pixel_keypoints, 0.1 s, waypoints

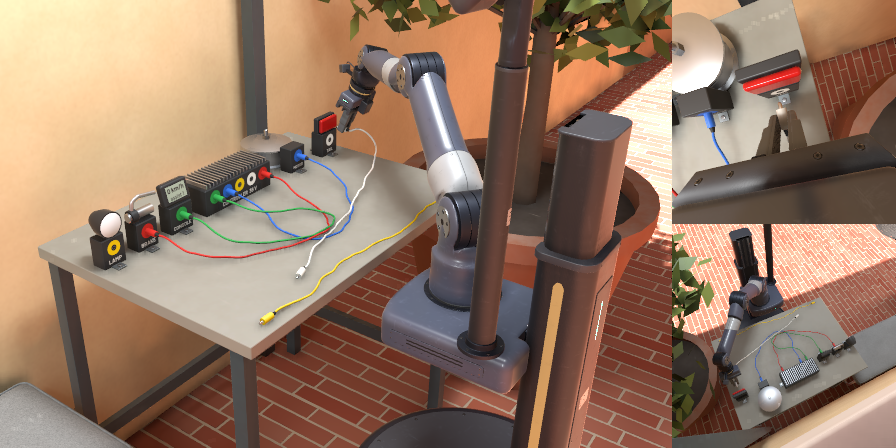R 23 -271 2218, -33 70 63, 59 -37 72, 13. Base. Camera 886, 1 -89 -46

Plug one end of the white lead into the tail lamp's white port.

R521302501505355503508352499 B500500500
